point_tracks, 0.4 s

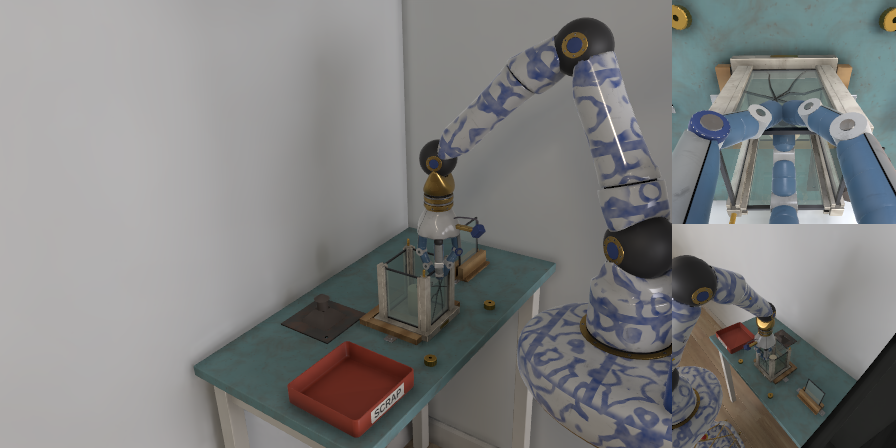R 219 101 1322, 7 92 40, -93 20 -30, 2, tips 0 -9 146, 7 2 146, -10 6 147. Base. Camera 773, -7 -91 -40
0: (437.7, 218.7, 1.274)
1: (442.7, 269.4, 1.325)
2: (433.5, 271.8, 1.319)
3: (0.000, -0.009, 0.146)
4: (0.007, 0.002, 0.146)
5: (-0.010, 0.006, 0.147)
base: (0.000, 0.000, 0.000)

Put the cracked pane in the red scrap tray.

0: (437.5, 208.7, 1.265)
1: (443.7, 259.8, 1.317)
2: (432.2, 262.7, 1.309)
3: (0.000, 0.007, 0.138)
4: (-0.013, -0.007, 0.132)
5: (0.013, -0.007, 0.132)
